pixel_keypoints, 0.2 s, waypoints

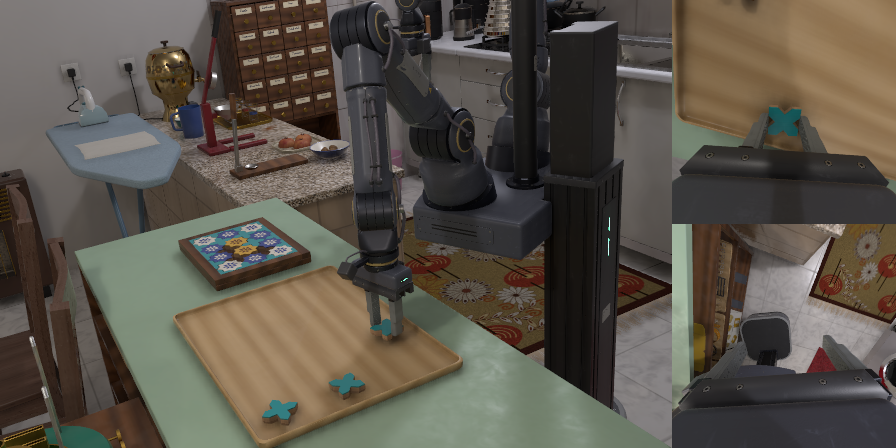R 220 -398 1978, 11 92 36, 63 -35 69, 110. L 92 183 1310, 11 92 37, -67 -21 71, 44. Base. Camera 694, -11 -92 -36

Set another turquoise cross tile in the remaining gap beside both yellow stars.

R575220500564293500590278500 L508512544503592539526603546 B500500499
